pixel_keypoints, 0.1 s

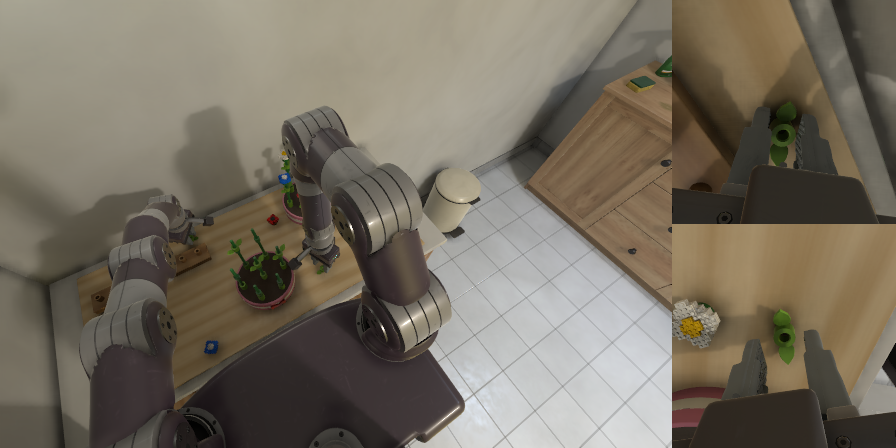R -41 119 899, 0 53 85, 81 50 -31, 32. L -478 43 977, -16 37 91, 10 -91 39, 23. Base. Camera 882, 0 -52 -85

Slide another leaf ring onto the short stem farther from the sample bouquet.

R484530500 L342497500354514495352522505 B500500500
